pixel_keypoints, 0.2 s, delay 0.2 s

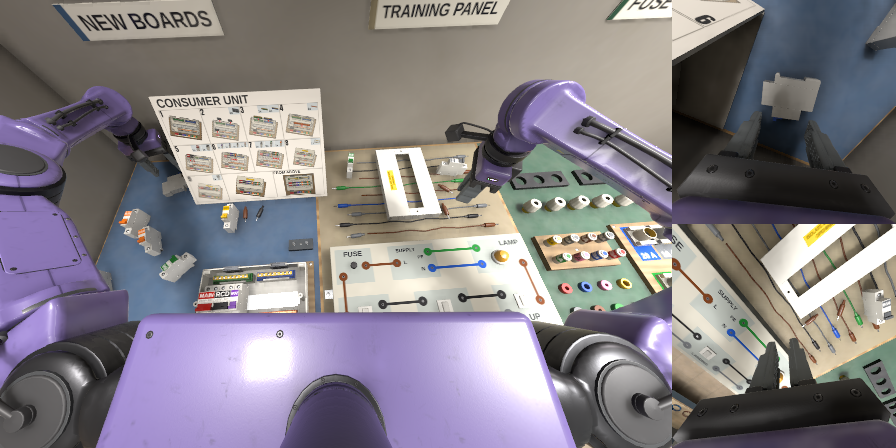R 296 -72 514, 1 44 90, 36 -84 41, 18. L -539 -179 714, 0 44 90, -93 33 -16, 61. Base. Head 0 64. Camera 620, 0 -44 -90

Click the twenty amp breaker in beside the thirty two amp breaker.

R660396500 L307380533322427528347416529 B500500500
